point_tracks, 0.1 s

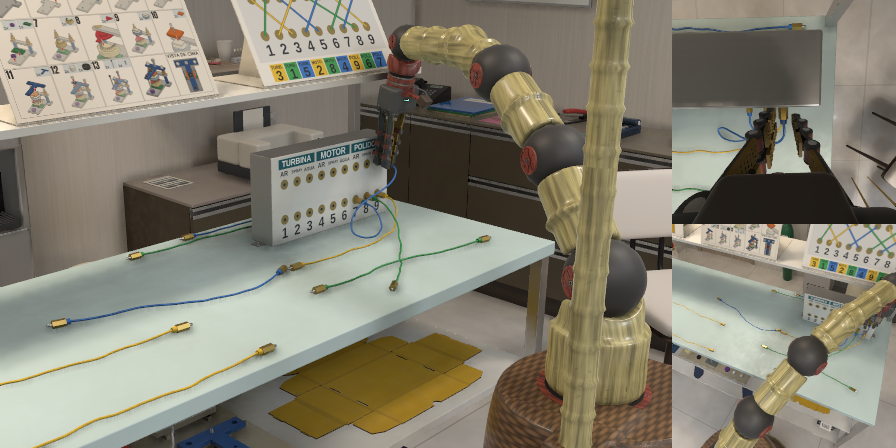R 122 -160 2133, -14 89 42, 68 -22 70, 23. Base. Camera 1467, 0 -95 -30
0: (394.7, 108.2, 2.083)
1: (380.2, 157.5, 2.118)
2: (391.8, 154.5, 2.149)
base: (0.000, 0.000, 0.000)

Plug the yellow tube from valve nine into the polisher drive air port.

0: (394.6, 108.5, 2.083)
1: (380.2, 157.8, 2.119)
2: (391.8, 154.8, 2.149)
